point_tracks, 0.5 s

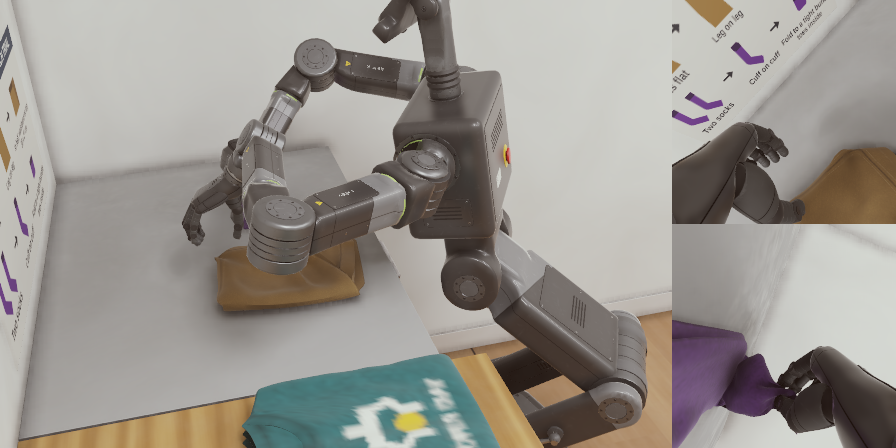R -199 -149 1997, 46 -17 87, -87 -30 40, 0, tips 16 46 121, 22 60 126, 3 60 126, -13 52 122, -28 54 109. L -229 18 1619, 5 86 50, 100 -3 -5, 56, tips 15 -11 124, 21 -83 125, 4 -83 125, -13 -83 122, -28 -85 109. Base. Camera 1746, -5 -86 -50
0: (223.3, 166.5, 1.893)
1: (255.7, 162.2, 1.993)
2: (248.8, 159.9, 2.001)
3: (0.016, 0.046, 0.121)
4: (0.022, 0.060, 0.126)
5: (0.003, 0.060, 0.126)
6: (-0.013, 0.052, 0.122)
7: (-0.028, 0.054, 0.109)
10: (209.6, 177.2, 1.559)
11: (236.8, 231.4, 1.617)
12: (198.2, 232.6, 1.621)
13: (0.015, -0.011, 0.124)
14: (0.021, -0.083, 0.125)
15: (0.004, -0.083, 0.125)
16: (-0.013, -0.083, 0.122)
17: (-0.028, -0.085, 0.109)
base: (0.000, 0.000, 0.000)

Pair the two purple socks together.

0: (222.0, 172.6, 1.873)
1: (254.3, 165.6, 1.973)
2: (247.3, 163.4, 1.981)
3: (0.018, 0.062, 0.113)
4: (0.020, 0.043, 0.120)
5: (0.005, 0.051, 0.122)
6: (-0.013, 0.055, 0.122)
7: (-0.028, 0.057, 0.109)
10: (209.6, 177.2, 1.559)
11: (236.9, 231.5, 1.617)
12: (198.2, 232.6, 1.621)
14: (0.021, -0.082, 0.125)
